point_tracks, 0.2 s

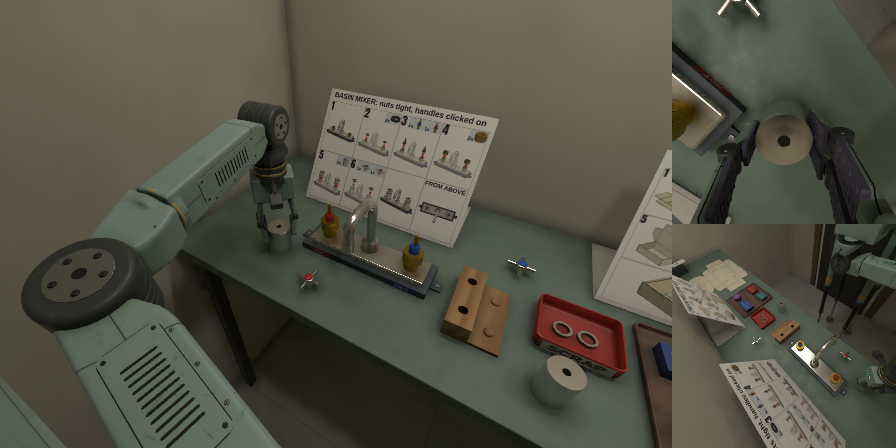R -128 11 714, -1 77 64, -97 15 -19, 49. Base. Head 31 40. Camera 523, 0 -77 -64
0: (271.7, 182.7, 0.637)
1: (293.4, 225.5, 0.721)
2: (262.8, 230.2, 0.707)
base: (0.000, 0.000, 0.000)
head: (0.544, 0.691)

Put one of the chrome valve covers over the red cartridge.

0: (271.5, 178.1, 0.630)
1: (290.6, 222.3, 0.712)
2: (265.5, 226.0, 0.702)
